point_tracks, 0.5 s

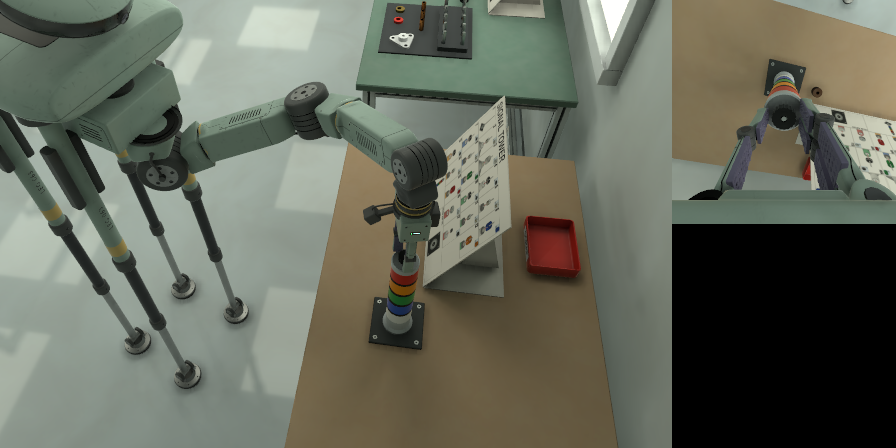R 136 59 1064, 2 62 78, -6 -78 62, 39. Base. Camera 1147, -2 -62 -78
0: (410.9, 213.7, 0.971)
1: (407.7, 266.1, 1.046)
2: (403.5, 241.1, 1.083)
base: (0.000, 0.000, 0.000)

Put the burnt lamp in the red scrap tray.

0: (418.6, 184.6, 0.972)
1: (414.9, 239.1, 1.047)
2: (410.4, 215.0, 1.084)
